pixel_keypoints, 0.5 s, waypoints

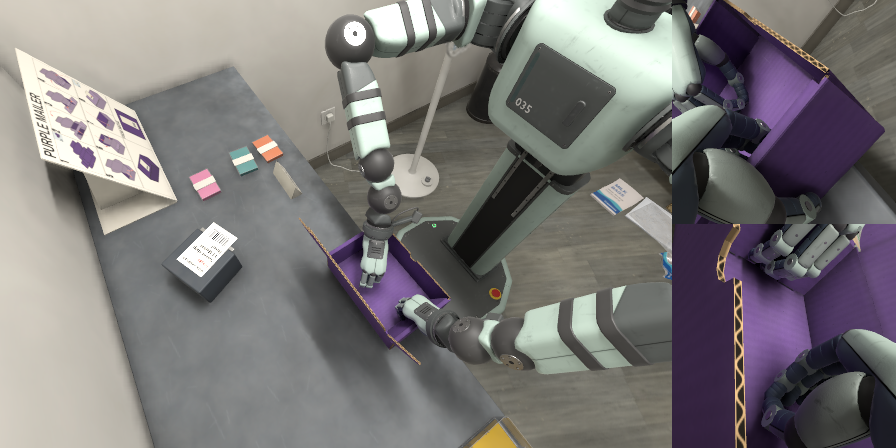R 87 117 766, -8 50 86, -11 85 -51, 0, tips 14 37 99, 17 44 100, 3 54 101, -10 66 102. L 176 207 698, 4 56 83, 55 68 -48, 27, tips 13 -22 104, 18 -62 105, 4 -63 105, -10 -60 102. Base. Camera 1510, 0 -50 -86

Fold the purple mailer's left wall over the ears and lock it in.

R546541505536553521534595486t499469506i501528505m500517504r500500500 L596622489585653505577636490t501489498i500510498m500506498r500501500
